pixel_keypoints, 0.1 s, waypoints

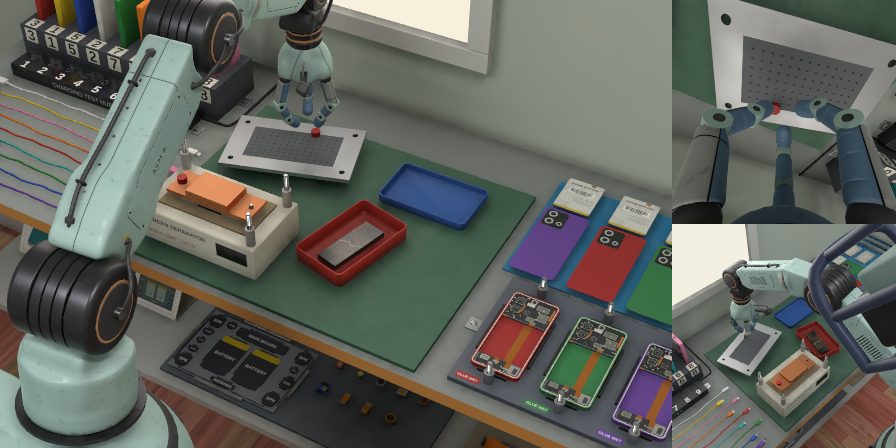R -49 -186 1916, 2 75 66, -86 -33 39, 27, tips 0 -22 147, 19 11 146, -19 11 146. Base. Camera 1222, -2 -75 -66

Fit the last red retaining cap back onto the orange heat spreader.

R476254510491348510466335510t500500499i500500500m499500500 B500500500
